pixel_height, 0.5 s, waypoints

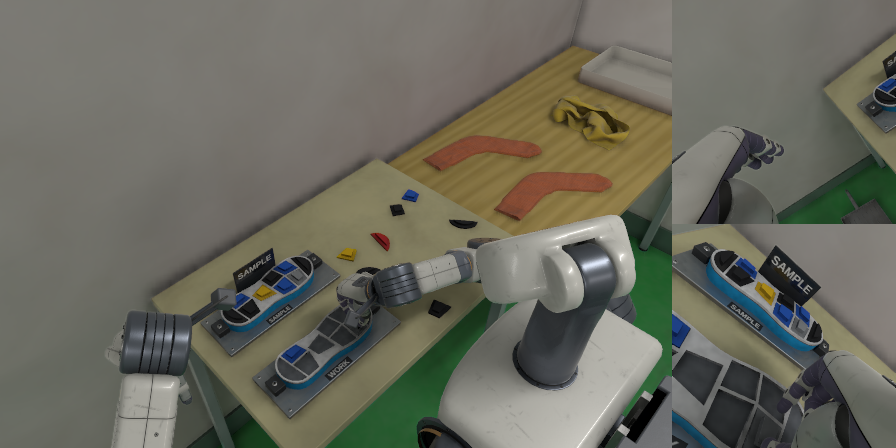R 4 945 713, -1 100 6, -67 -5 74, 15, tips 15 25 124, 15 65 125, 7 45 63, -10 43 56, -22 41 51. L -282 697 433, 0 100 0, 69 0 -72, 96, tips 15 12 123, 21 -106 124, 4 -106 125, -13 -107 122, -28 -104 102. Camera 1010, -2 68 73, 100 4 0

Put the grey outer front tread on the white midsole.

R347313053499500503496t500502500i500503500m500499506r500499504l501498504 L163369312
